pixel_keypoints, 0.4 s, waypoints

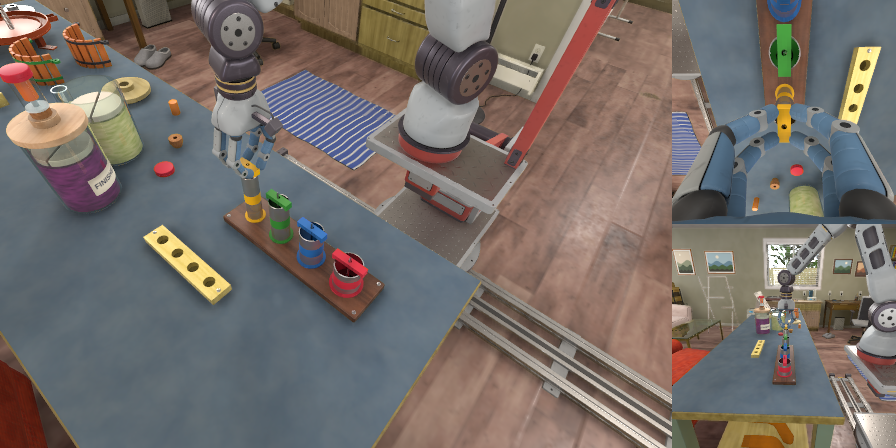R -164 -114 676, -8 62 78, -62 58 -53, 11, tips 18 -13 146, 18 14 146, -18 13 146, -18 -14 146. Camera 623, 6 -64 -77

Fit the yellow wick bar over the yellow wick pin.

R405332513416410507408418515t500507497i500488495m500487495r500512495
